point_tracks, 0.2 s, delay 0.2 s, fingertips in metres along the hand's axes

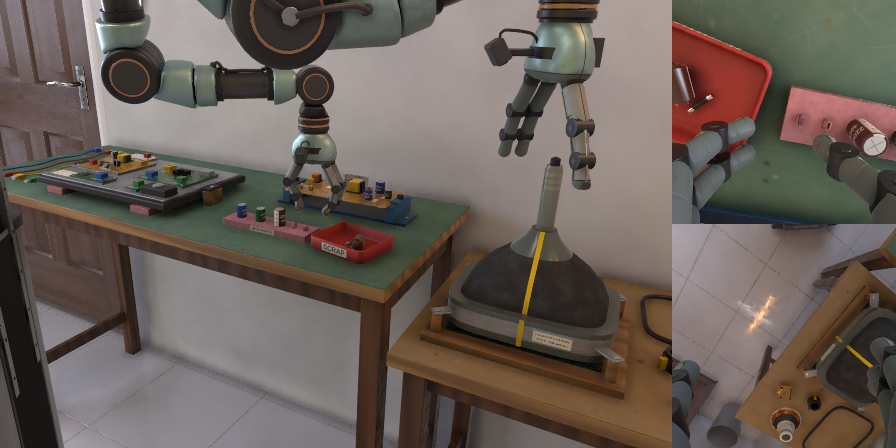R 240 -76 616, -2 94 35, -17 -34 92, 126, tips 0 -75 146, 12 74 147, -12 74 147. L -44 -39 1073, -1 94 35, -94 -13 32, 44, tips 0 31 146, 12 -30 146, -12 -30 147. Base. Camera 408, 2 -94 -35
0: (560.1, 47.9, 0.574)
1: (580.2, 173.6, 0.548)
2: (512.8, 144.1, 0.683)
3 thumb: (0.000, -0.075, 0.146)
4 index: (0.012, 0.074, 0.147)
5 middle: (-0.012, 0.074, 0.147)
10: (312.9, 144.6, 1.030)
11: (298.3, 201.6, 1.083)
12: (327.8, 205.5, 1.062)
13 thumb: (0.000, 0.031, 0.146)
14 index: (0.012, -0.030, 0.146)
15 middle: (-0.012, -0.030, 0.147)
base: (0.000, 0.000, 0.000)

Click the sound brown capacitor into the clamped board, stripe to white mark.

0: (559.9, 47.8, 0.574)
1: (580.2, 173.4, 0.548)
2: (512.8, 144.1, 0.683)
10: (282.7, 138.7, 1.056)
11: (268.5, 195.9, 1.101)
12: (299.1, 197.4, 1.094)
